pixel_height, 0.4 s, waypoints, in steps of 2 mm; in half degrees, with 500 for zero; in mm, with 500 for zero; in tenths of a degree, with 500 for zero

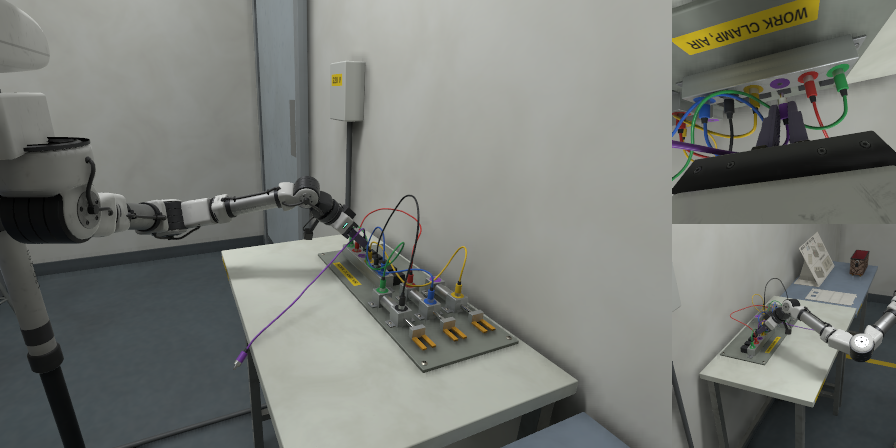R 76 395 991, 66 70 27, -38 1 92, 12. Base. Camera 1335, 0 33 94, 100 -1 0

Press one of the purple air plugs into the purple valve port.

R360240470500500500488 B500500500
